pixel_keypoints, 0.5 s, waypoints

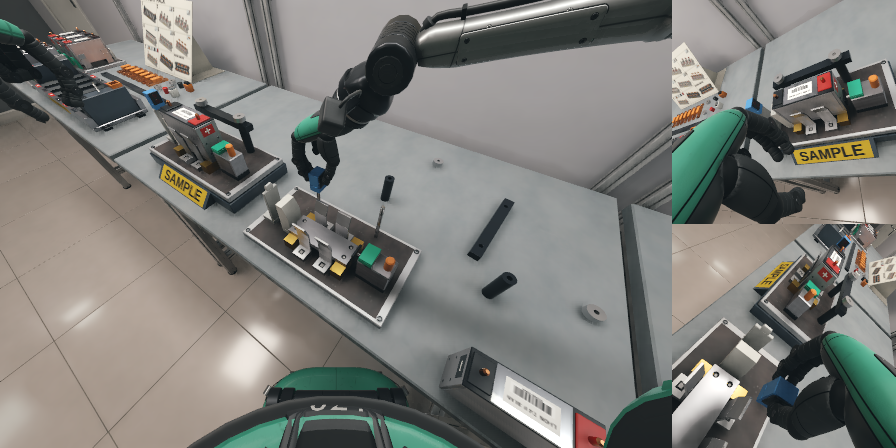R -33 -90 417, 1 61 79, -86 -39 32, 19, tips 15 32 124, 23 65 125, 6 65 125, -10 43 56, -22 42 51. L -436 -185 346, 0 62 79, -17 77 -61, 36, tips 15 -21 124, 24 -72 125, 7 -72 126, -10 -40 66, -22 -39 59. Base. Head 0 45. Camera 434, 0 -61 -79

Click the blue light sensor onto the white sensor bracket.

R408315480434419492425412482t503521493i499490497m500490496r500500500l501499501 L126156498199335494236308503t500500500i500500500m500499500r500500500l501500499 B500500500
